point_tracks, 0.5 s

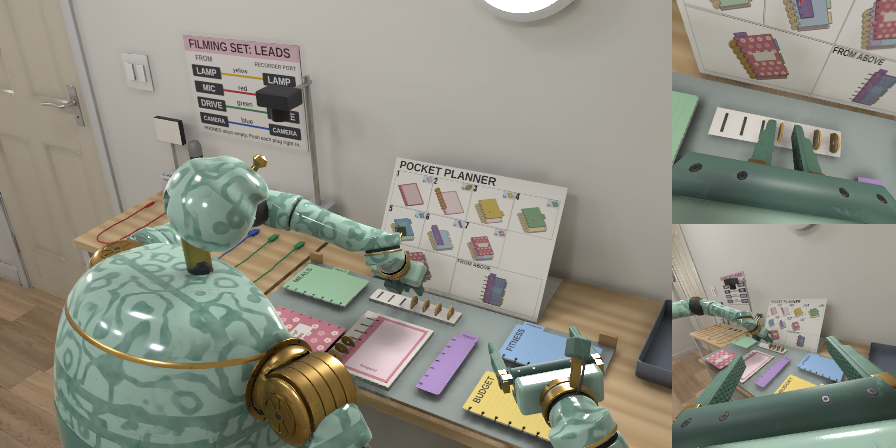R 292 177 1008, -5 -41 91, 98 -19 -3, 110. L 174 144 1538, 39 45 80, 83 21 -52, 22. Base. Camera 1739, -7 -88 -48
0: (562.0, 395.1, 0.899)
1: (489.8, 351.1, 1.010)
2: (577.3, 334.7, 1.006)
10: (395.5, 265.7, 1.441)
11: (420.7, 289.8, 1.527)
12: (404.0, 284.9, 1.548)
base: (0.000, 0.000, 0.000)

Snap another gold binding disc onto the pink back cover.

0: (561.7, 394.8, 0.899)
1: (489.5, 350.9, 1.010)
2: (577.0, 334.5, 1.006)
10: (396.3, 271.3, 1.448)
11: (421.2, 294.7, 1.534)
12: (404.4, 289.9, 1.555)
